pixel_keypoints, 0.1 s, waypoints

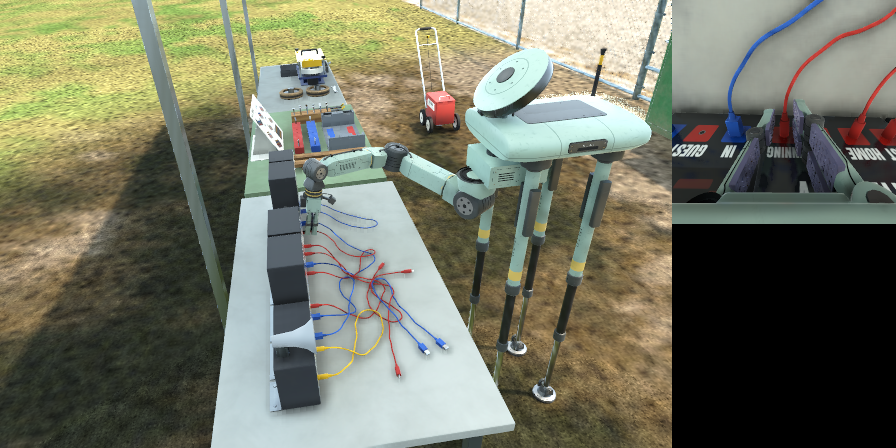R -97 17 1729, -10 85 51, 14 52 -84, 23. Base. Camera 1808, -7 -84 -53

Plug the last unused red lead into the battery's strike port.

R478460496474497495476506495 B499501500
